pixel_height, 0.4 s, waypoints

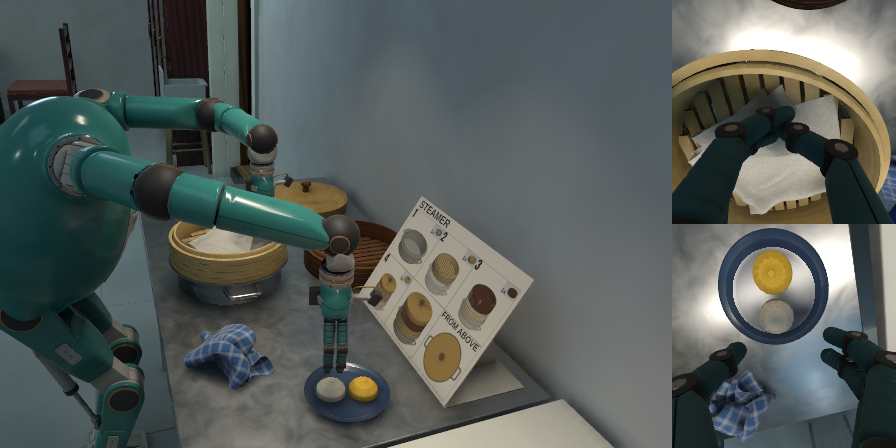R 28 642 835, 0 100 0, 8 0 -100, 72, tips 0 -45 145, 12 44 146, -12 44 147. L -156 617 1293, 0 100 0, 46 0 -89, 0, tips 0 -2 142, 12 2 145, -12 -13 143. Base. Camera 764, 2 42 91, 100 -6 0

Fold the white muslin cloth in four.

R331349121500500500501t500500500i500500500m500500500 L260225154500503500501t500481487i500518489m500510496 B500500500
